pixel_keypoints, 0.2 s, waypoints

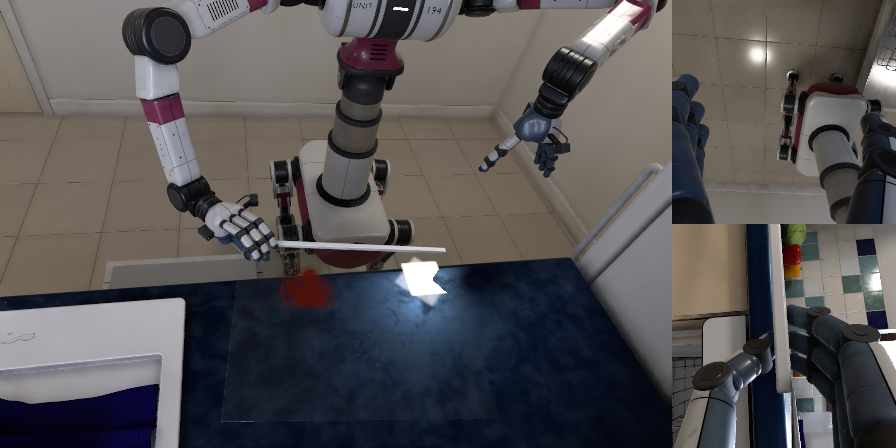R -148 56 885, 76 54 -36, 13 -67 -73, 0, tips 0 -9 145, 23 8 146, 0 8 146, -23 8 145. L 408 -133 999, -13 66 74, -97 4 -22, 126, tips 0 76 145, 23 -74 147, 0 -74 147, -23 -74 147. Camera 1625, 14 -66 -74

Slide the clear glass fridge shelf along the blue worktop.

R411477526450528526450516522t500515493i500495498m500495498r500495499 L702346500648412500705411500
